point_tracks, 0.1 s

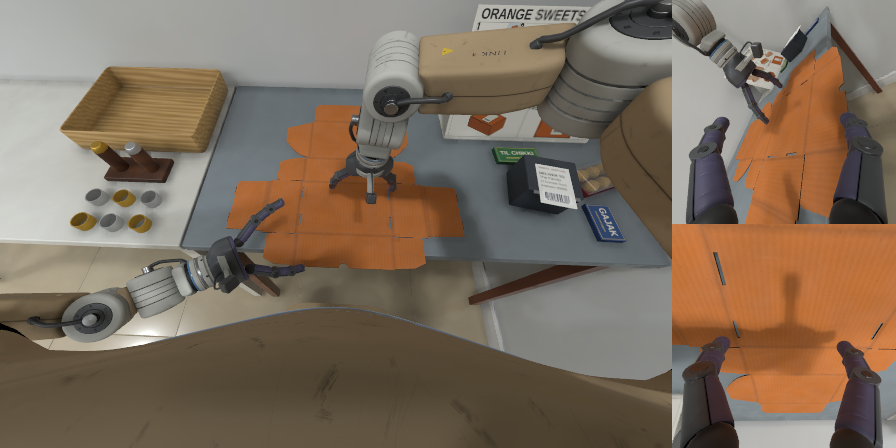R 64 -91 584, -1 24 97, -100 -6 0, 126, tips 0 -72 146, 0 72 147. L -96 29 488, 87 -36 35, 21 90 39, 126, tips 0 75 146, 0 -74 147. Base. Head 3 63. Camera 1337, 0 -45 -89
0: (368.8, 161.2, 0.467)
1: (391.6, 187.2, 0.584)
2: (331.2, 183.7, 0.584)
3: (0.000, -0.072, 0.146)
4: (0.000, 0.072, 0.147)
10: (226.5, 261.8, 0.446)
11: (297.3, 267.3, 0.516)
12: (276.4, 203.7, 0.459)
13: (0.000, 0.075, 0.146)
14: (0.000, -0.074, 0.147)
base: (0.000, 0.000, 0.000)
head: (0.044, 1.103)

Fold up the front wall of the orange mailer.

0: (362.8, 163.4, 0.464)
1: (387.9, 188.9, 0.580)
2: (327.0, 186.5, 0.582)
4: (0.000, 0.072, 0.146)
10: (229.2, 288.8, 0.458)
11: (298.7, 279.6, 0.530)
12: (265.5, 223.3, 0.476)
